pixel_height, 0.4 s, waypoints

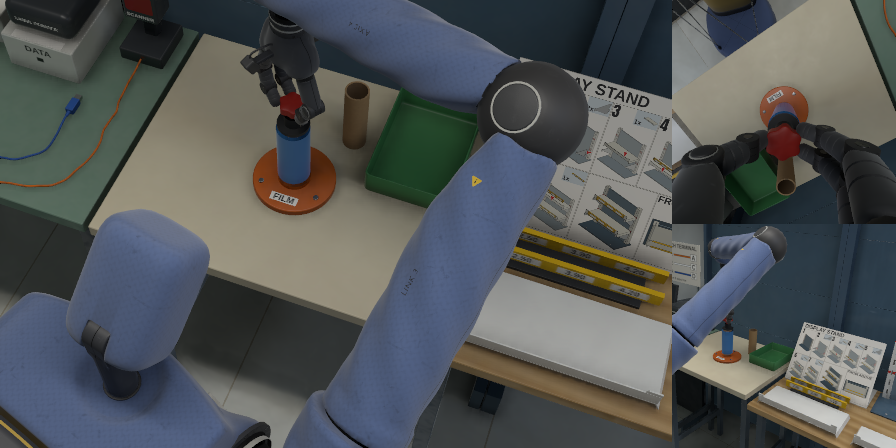R -41 1225 1013, 0 100 0, -58 0 82, 33, tips 0 -29 176, 15 25 177, -15 28 178. Camera 1445, 2 84 54, 100 -2 0

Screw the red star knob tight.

R291100219501586500486t500503499i500498499m500498499
